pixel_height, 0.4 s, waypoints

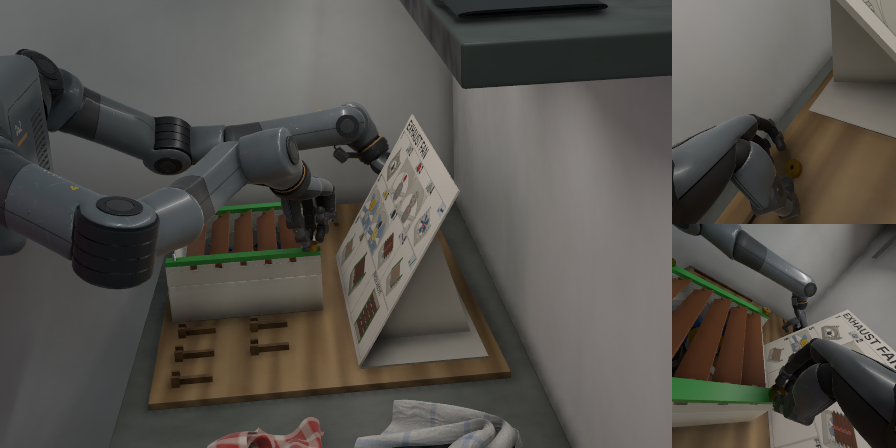R -76 600 1510, 7 99 11, 41 -13 90, 11, tips 16 33 122, 25 60 123, 6 61 124, -13 41 63. L 95 706 1839, 0 100 0, -96 0 29, 22, tips 17 -19 108, 26 -73 109, 6 -44 75, -13 -40 67. Base. Camera 741, -2 36 93, 100 5 0

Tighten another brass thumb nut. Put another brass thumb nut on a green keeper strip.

R310237140499472500512t501493501i501507501m500505501r500499503 L404220034500500500501t500501500i500500500m500500499r500500500 B500500500
